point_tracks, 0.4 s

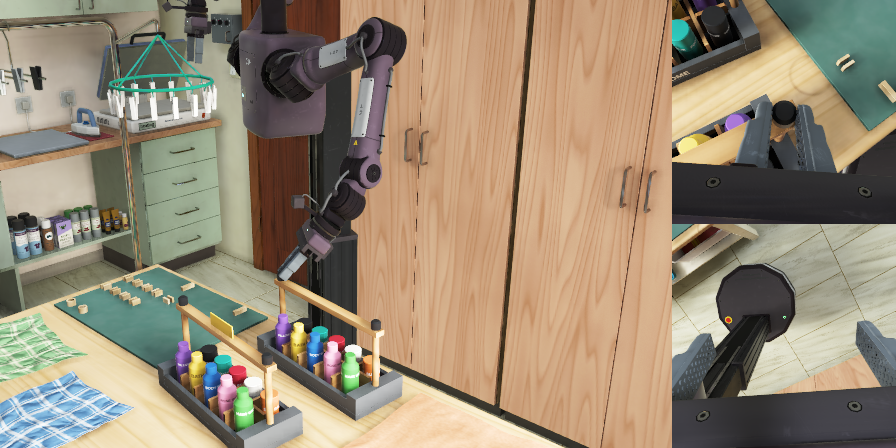R -434 -507 2160, -9 97 24, -39 -26 89, 110. L -113 106 1562, -65 74 15, -16 -32 93, 18. Base. Camera 827, 0 -94 -34
0: (194.9, 16.7, 2.130)
1: (198.0, 58.4, 2.102)
2: (189.1, 56.3, 2.217)
10: (319.0, 230.7, 1.544)
11: (283.1, 267.7, 1.580)
12: (284.7, 274.3, 1.544)
base: (0.000, 0.000, 0.000)

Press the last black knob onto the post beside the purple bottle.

0: (194.2, 16.4, 2.125)
1: (197.3, 58.3, 2.097)
2: (188.4, 56.1, 2.212)
10: (317.6, 228.5, 1.539)
11: (283.0, 267.8, 1.568)
12: (283.8, 271.3, 1.549)
